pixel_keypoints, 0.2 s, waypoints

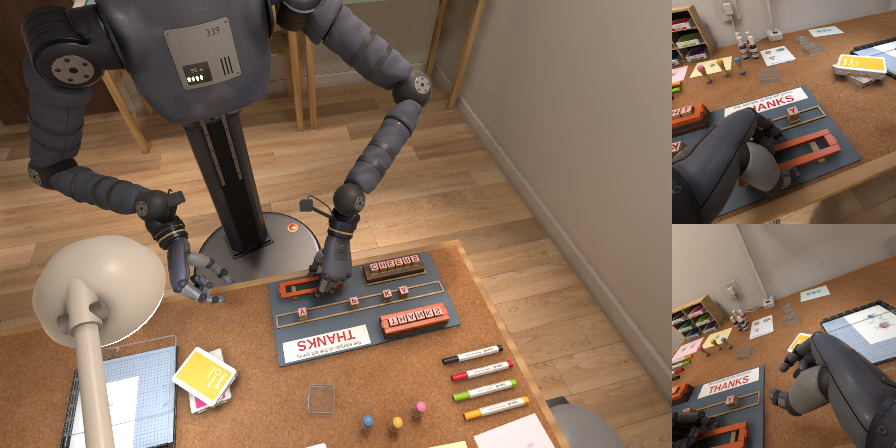R -234 135 761, 80 49 35, -21 77 -60, 15, tips 15 26 124, 15 67 125, 6 43 74, -10 40 66, -21 39 60. L -55 144 879, -49 62 62, -22 -77 60, 20, tips 15 -22 124, 15 -72 125, 7 -43 72, -10 -40 63, -21 -40 57. Base. Camera 811, 0 -61 -79

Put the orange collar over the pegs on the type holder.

R332556500389587498385605503t500500500i500500500m500500500r500500500l500501499 L501546499476581494477595504t501483496i502516496m500500497r500500497l500500499 B500500500
